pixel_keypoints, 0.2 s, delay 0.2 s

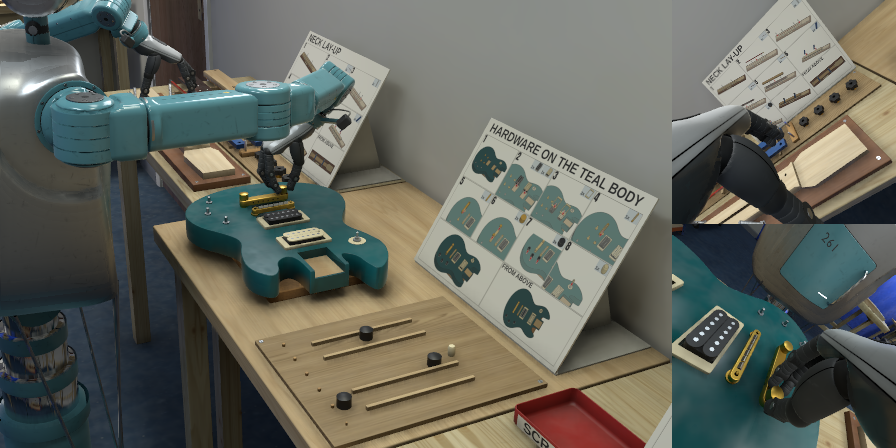R -106 -78 1779, -1 91 41, -96 10 -25, 12, tips 15 32 125, 25 58 126, 7 60 126. L -374 -288 1986, -1 91 41, -85 21 -49, 96, tips 15 12 123, 21 -106 124, 4 -106 125. Base. Camera 1612, 1 -91 -41

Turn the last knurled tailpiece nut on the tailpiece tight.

R446355500451443495442440504t502518494i498494497m499495497 L328225500
